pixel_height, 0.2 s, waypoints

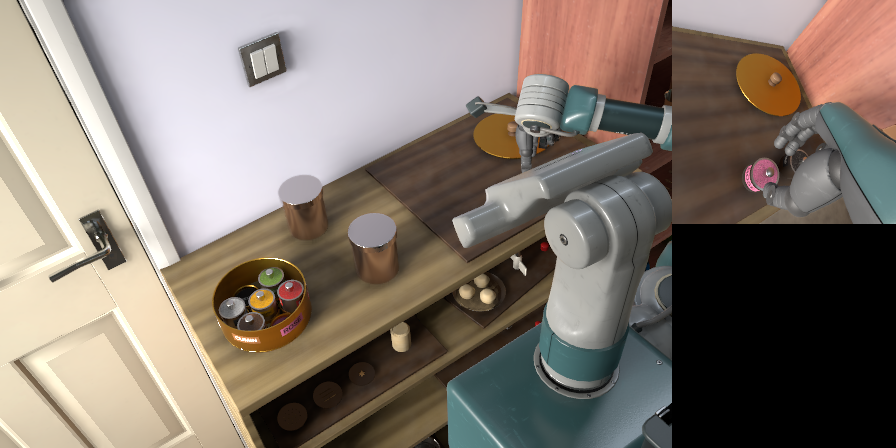R 251 778 933, -1 100 0, 28 0 96, 39, tips 15 20 125, 24 73 125, 6 73 126, -10 40 66, -21 40 59. Base. Camera 900, -10 69 72, 99 14 0

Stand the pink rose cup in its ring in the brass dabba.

R535164098500502500501t500499500i500500500m500500500r500500500l500500500 B500499500
